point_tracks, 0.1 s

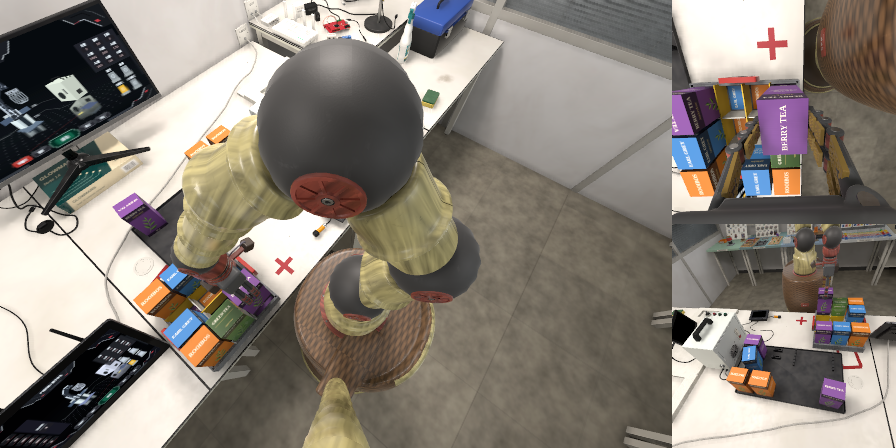R -257 176 738, -1 45 89, 79 55 -27, 63. Base. Camera 955, 0 -45 -89
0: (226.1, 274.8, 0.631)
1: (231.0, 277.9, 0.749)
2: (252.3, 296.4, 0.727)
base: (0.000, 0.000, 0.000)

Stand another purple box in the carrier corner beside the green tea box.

0: (227.5, 275.8, 0.637)
1: (232.5, 279.1, 0.755)
2: (252.7, 296.6, 0.734)
